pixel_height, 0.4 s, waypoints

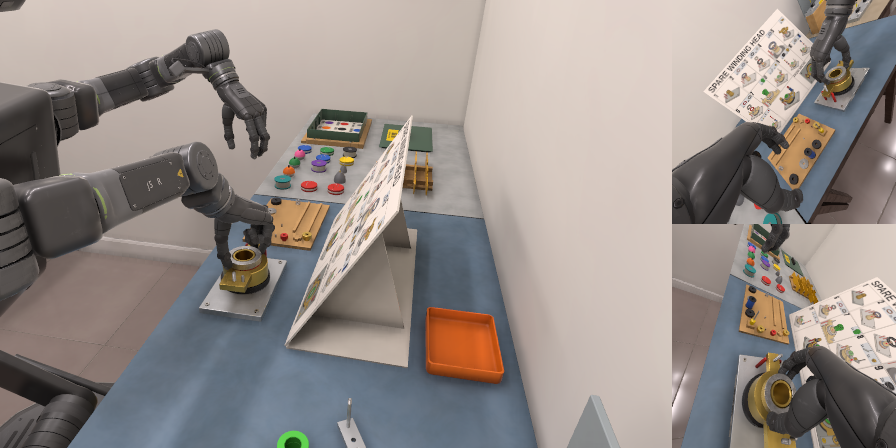R -148 458 685, 0 100 0, 63 0 78, 54, tips 14 11 124, 24 79 125, 6 80 125, -10 40 63, -21 39 57. L -192 371 976, 0 100 0, -82 0 57, 61, tips 15 -9 124, 24 -85 126, 6 -85 125, -10 -40 66, -21 -40 59. Base. Camera 533, 2 50 87, 100 -3 0

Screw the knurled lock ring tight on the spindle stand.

R243252075500584500485t501512499i499492499m500492499r500500495l500501497 L243147162t500500500i500500500m500500500r500500499l499500499 B500500500
